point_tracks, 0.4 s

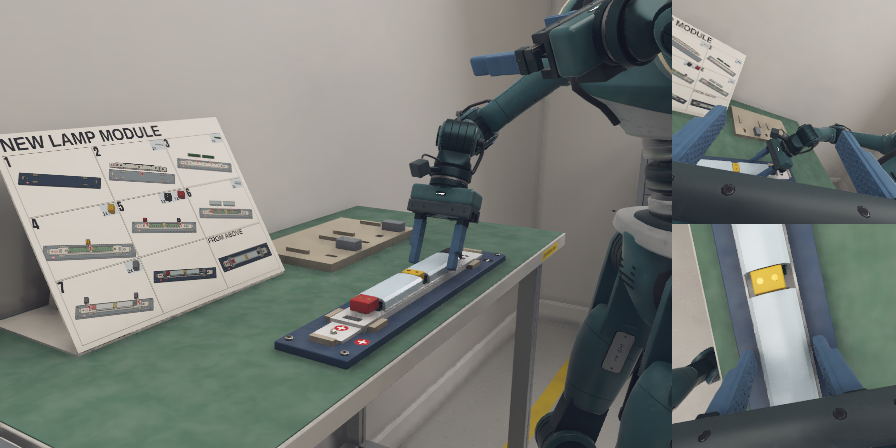R 160 59 1095, -22 97 -11, -84 -13 53, 57. L 205 -199 737, -50 -13 86, 79 -48 38, 110. Base. Camera 1197, 0 -97 -23
0: (446.7, 188.5, 1.108)
1: (453.9, 262.3, 1.074)
2: (411.1, 255.0, 1.115)
10: (612.0, 30.4, 0.634)
11: (558.4, 22.3, 0.762)
12: (478.3, 66.0, 0.712)
base: (0.000, 0.000, 0.000)

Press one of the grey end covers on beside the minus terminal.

0: (443.3, 160.5, 1.139)
1: (451.0, 231.7, 1.105)
2: (407.5, 225.1, 1.148)
10: (612.0, 30.5, 0.634)
11: (558.4, 22.3, 0.762)
12: (478.3, 66.0, 0.712)
